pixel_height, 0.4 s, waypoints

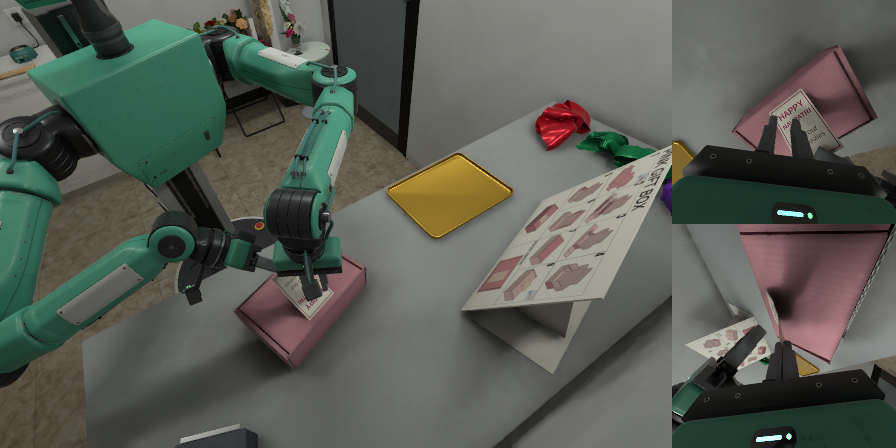R -157 547 341, 75 66 4, -59 64 49, 0. L -90 555 309, 0 100 0, -100 0 -2, 20. Base. Camera 695, -7 77 63, 100 9 0

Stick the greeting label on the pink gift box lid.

R281271123500500500500 L314294101500501500500 B500499500
